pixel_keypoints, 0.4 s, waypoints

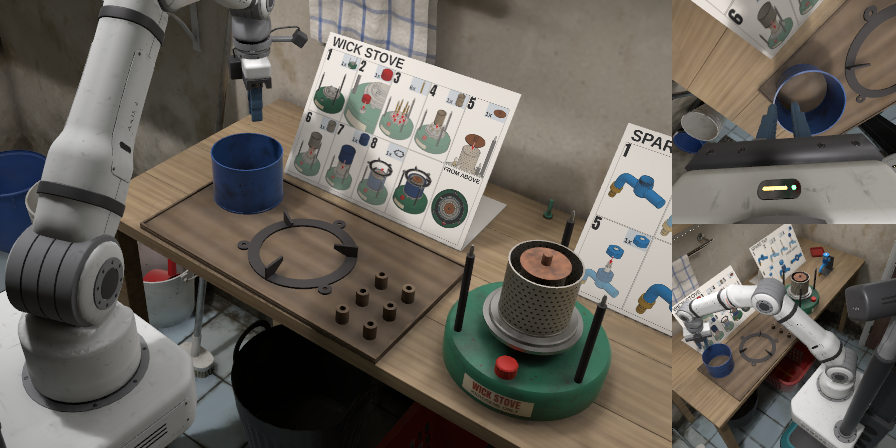R -154 -216 1483, -2 80 60, 25 58 -77, 20. Base. Camera 884, 4 -80 -60

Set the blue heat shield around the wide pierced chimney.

R402260522402338521406352521 B500500500
